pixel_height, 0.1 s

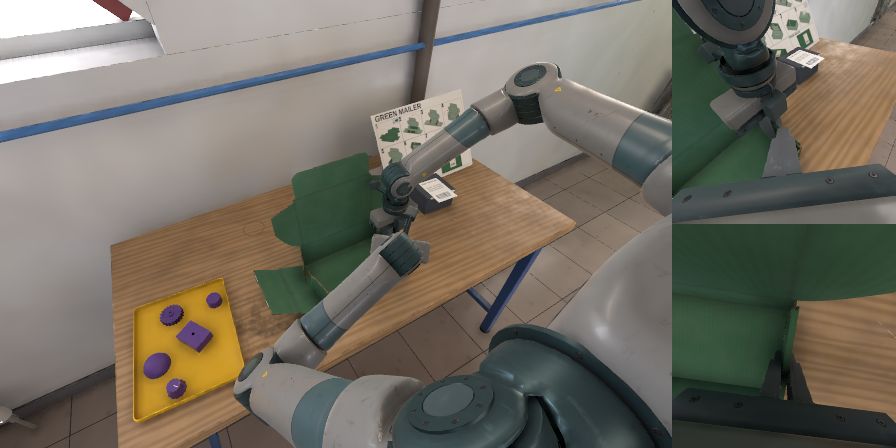R 140 738 645, 0 100 0, 88 0 47, 9. L 156 652 589, 18 67 72, 97 0 -24, 0. Base. Camera 762, -2 70 72, 100 3 0

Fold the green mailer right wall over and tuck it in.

R388248024500500500499 L399243105500501500501 B500500500
